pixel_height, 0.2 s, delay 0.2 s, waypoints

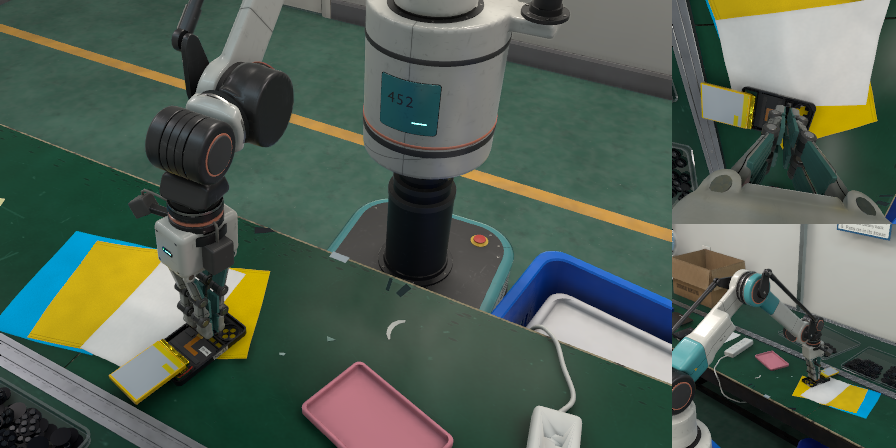R -175 665 583, -7 99 -7, 67 10 73, 6. Camera 711, 0 66 75, 100 1 0

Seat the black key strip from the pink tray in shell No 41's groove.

R206321032499499501501
